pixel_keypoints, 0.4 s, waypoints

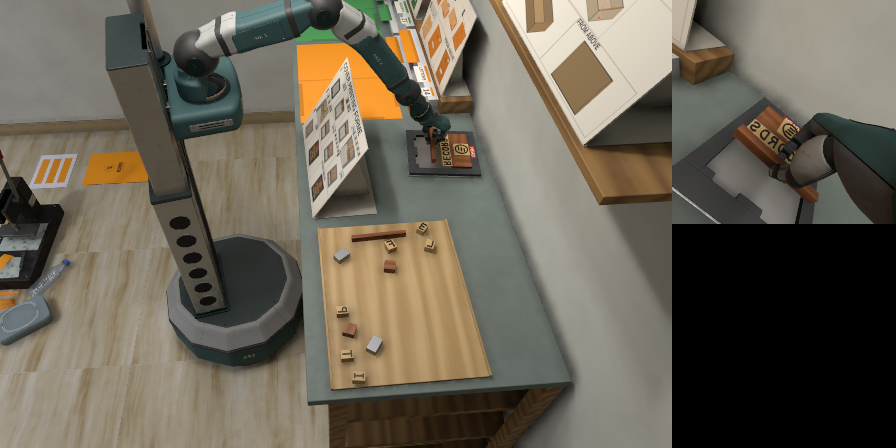R 311 -266 1658, -4 57 82, 100 4 2, 0, tips 16 37 125, 16 59 126, 7 45 63. Base. Camera 1172, 0 -63 -77

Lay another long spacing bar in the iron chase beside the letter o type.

R602339507593380507596379507t501508498i501492498m500500500 B500500500
